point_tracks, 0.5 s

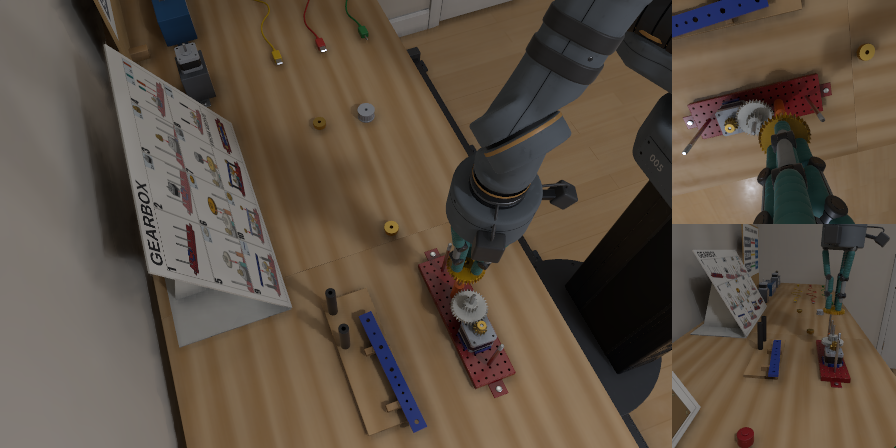R 189 53 790, 4 49 87, -76 -56 35, 16. Base. Camera 868, -5 -49 -87
0: (483.2, 218.5, 0.685)
1: (477.7, 267.2, 0.783)
2: (456.7, 252.7, 0.796)
base: (0.000, 0.000, 0.000)

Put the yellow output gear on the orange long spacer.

0: (478.0, 230.6, 0.714)
1: (469.3, 273.2, 0.815)
2: (457.6, 265.8, 0.821)
